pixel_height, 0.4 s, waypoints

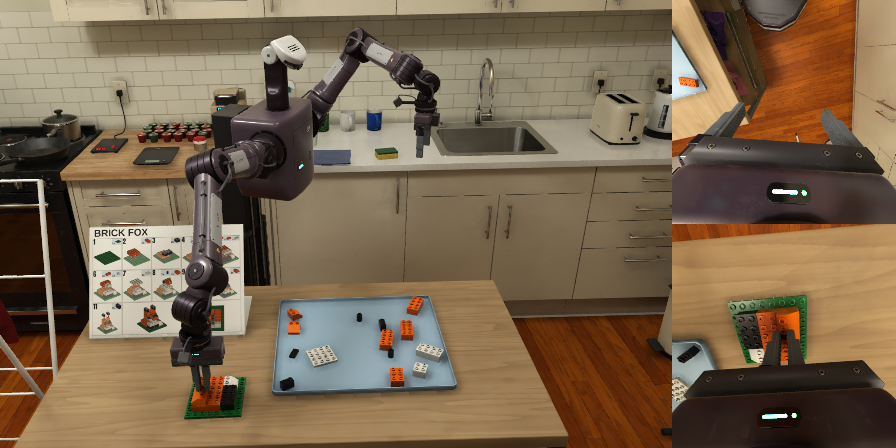R -321 936 1069, 0 100 0, -100 0 -4, 8. L 269 639 1830, 0 100 0, 31 0 95, 110. Base. Camera 993, -1 44 90, 100 2 0

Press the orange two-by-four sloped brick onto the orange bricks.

R202383058500500500522 L422146354500500500500 B500500500
